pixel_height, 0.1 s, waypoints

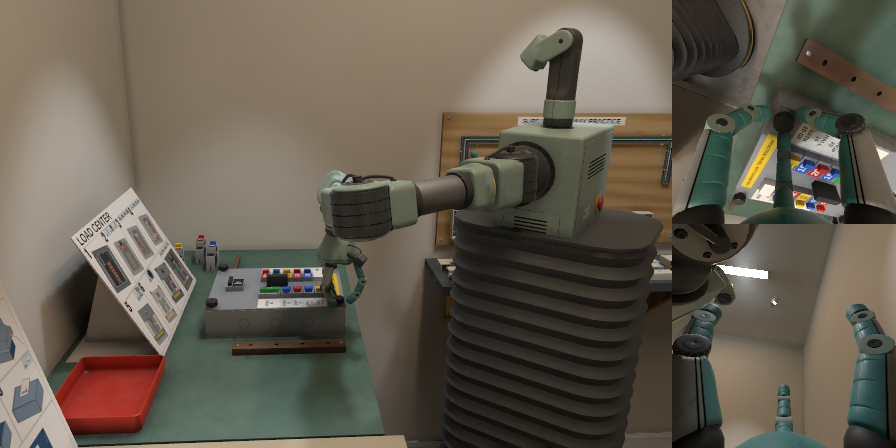R 457 259 1545, -8 -99 -13, -47 -7 88, 142, tips 0 -82 147, 71 41 147, -71 41 147. L 10 519 1176, 0 100 0, -51 0 -86, 33, tips 0 25 146, 21 -12 146, -21 -12 146. Base. Camera 604, 0 29 96, 100 -1 0

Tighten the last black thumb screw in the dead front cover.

R504153345499500500500t500500500i500500500m500500500 L337296086500441500491t500496500i496502500m504502500 B500500500
